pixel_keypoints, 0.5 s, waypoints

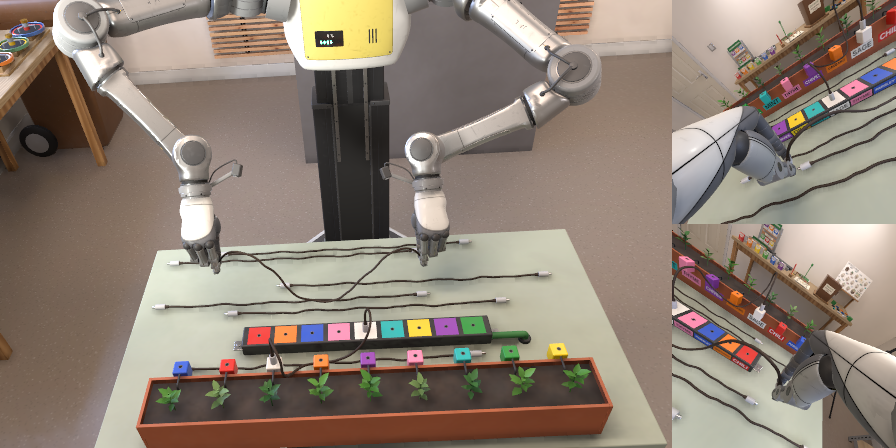R -252 84 1221, 11 76 64, 1 64 -77, 0, tips 16 38 136, 17 60 137, 7 48 68, -11 46 60. L 192 72 1277, 2 79 61, -13 -60 79, 0, tips 16 -38 135, 17 -60 137, 7 -48 67, -11 -46 60. Base. Camera 995, -6 -76 -65

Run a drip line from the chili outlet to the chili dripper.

R336527442369584441367595440t505535485i507466483m500500500r500500500 L550504471532565467534575467t505466485i508535483m500500500r500500500 B500500500
